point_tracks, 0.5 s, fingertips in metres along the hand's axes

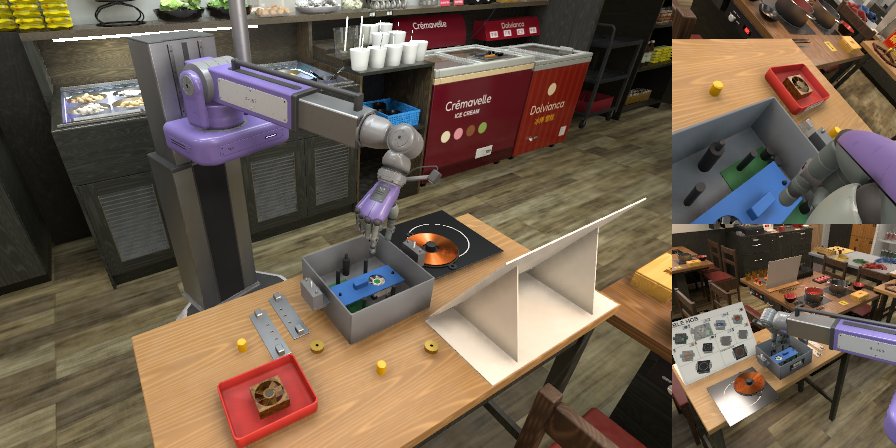R 101 41 922, 5 82 57, -65 46 -61, 25, tips 15 17 122, 15 78 123, 6 36 86, -8 31 78, -18 32 70. Base. Camera 668, 0 -84 -54
0: (380.0, 195.9, 0.854)
1: (384.8, 236.4, 0.936)
2: (373.4, 246.0, 0.908)
3 thumb: (0.015, 0.017, 0.122)
4 index: (0.015, 0.078, 0.123)
5 middle: (0.006, 0.036, 0.086)
6 ring: (-0.008, 0.031, 0.078)
7 little: (-0.018, 0.032, 0.070)
base: (0.000, 0.000, 0.000)

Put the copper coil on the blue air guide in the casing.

0: (421.3, 178.4, 0.922)
1: (414.6, 216.9, 1.008)
2: (416.8, 227.2, 0.971)
5 middle: (0.006, 0.036, 0.087)
